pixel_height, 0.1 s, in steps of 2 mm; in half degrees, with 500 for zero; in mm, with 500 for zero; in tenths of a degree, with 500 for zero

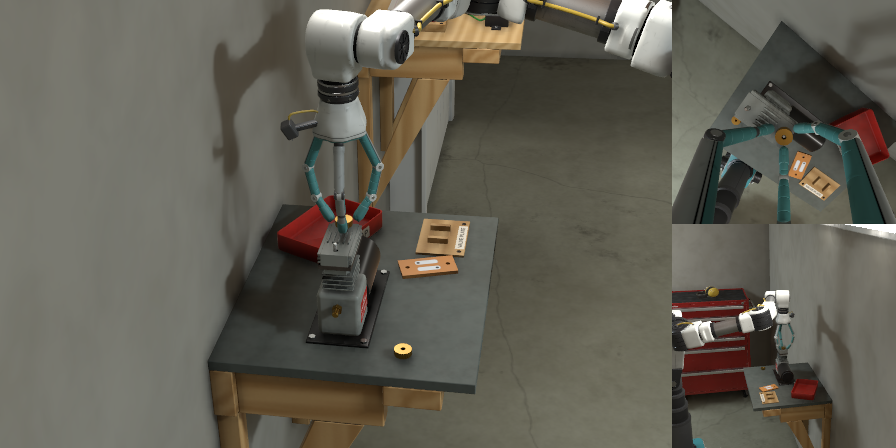R -20 854 1497, 0 100 0, 6 0 100, 34, tips 0 -23 200, 21 12 200, -20 12 199. Base. Camera 1832, -2 50 87, 100 4 0

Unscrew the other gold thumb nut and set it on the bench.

R342217489500496500490t500505500i495497500m504498501
